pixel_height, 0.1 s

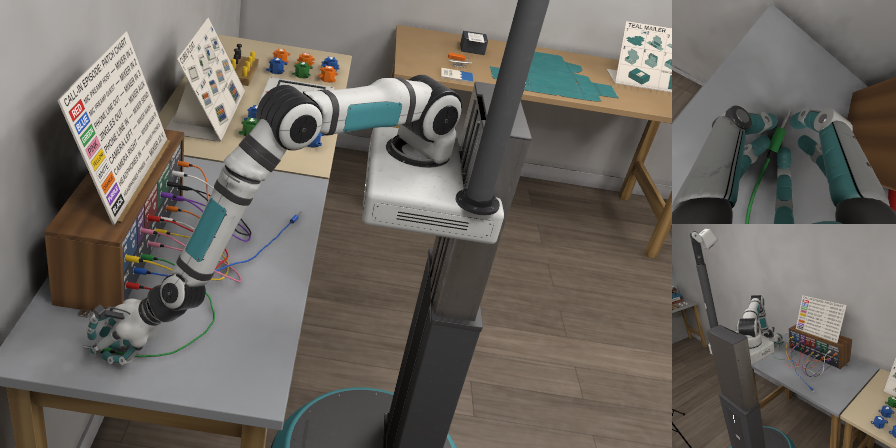R -348 1142 1178, -67 73 10, 36 21 91, 37, tips 0 -27 146, 25 -8 147, 16 21 147, -15 21 146, -25 -8 146. Camera 1169, 7 55 83, 99 -13 0

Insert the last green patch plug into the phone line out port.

R102342027500501500504t500500500i501499500m501501500r496503501l495500501
